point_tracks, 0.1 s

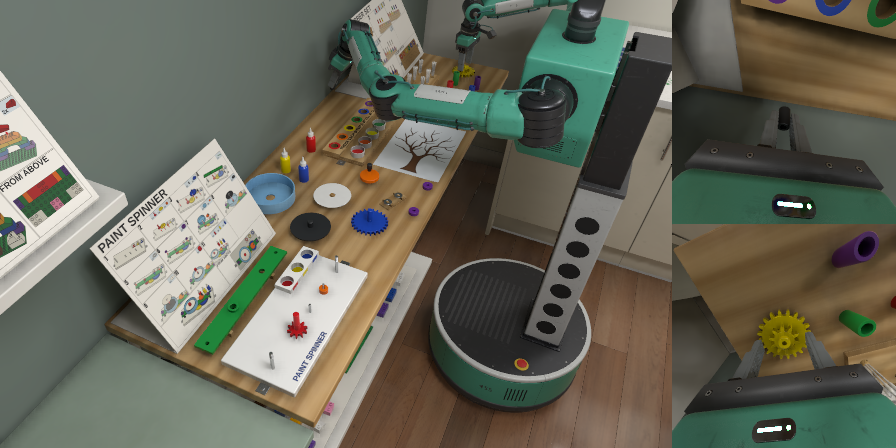R 488 -608 2133, 1 74 68, -56 56 -60, 62. L -9 -487 1928, -35 56 76, -44 61 -65, 17. Base. Camera 1050, 0 -73 -68
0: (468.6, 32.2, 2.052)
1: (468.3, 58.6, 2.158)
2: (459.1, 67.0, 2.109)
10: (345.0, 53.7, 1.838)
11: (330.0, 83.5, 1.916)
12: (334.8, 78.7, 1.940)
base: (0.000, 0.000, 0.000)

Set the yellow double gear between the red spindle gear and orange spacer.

0: (468.3, 34.6, 2.059)
1: (465.9, 62.8, 2.152)
2: (461.2, 67.1, 2.127)
10: (344.9, 43.7, 1.815)
11: (330.9, 73.3, 1.899)
12: (333.5, 70.7, 1.912)
